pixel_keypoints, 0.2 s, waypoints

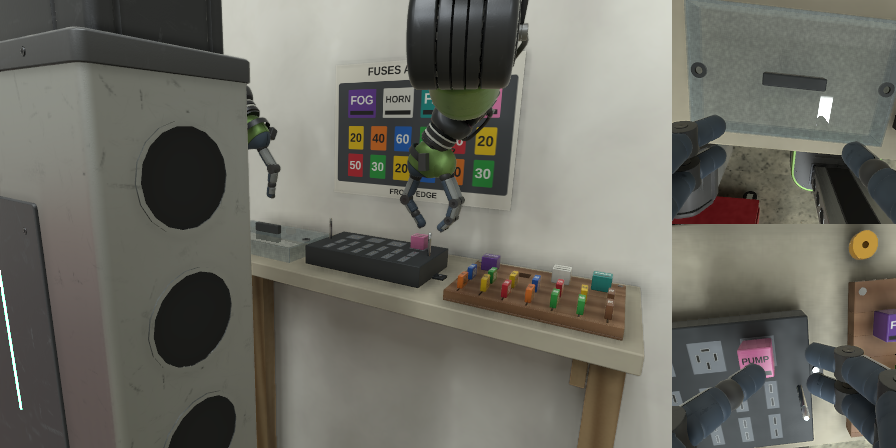R 183 -5 839, 5 98 21, 84 7 -54, 27, tips 0 -21 143, 12 23 147, -12 23 146. L -179 -77 949, 0 97 25, 84 14 -53, 80, tips 0 50 145, 12 -48 147, -12 -48 147. Base. Camera 1118, 1 -98 -22

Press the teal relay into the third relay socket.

R627391460611488463639491458t500497502i500501500m500500500 L414362500435449498400443502t500500501i500500500m500500500 B500500500
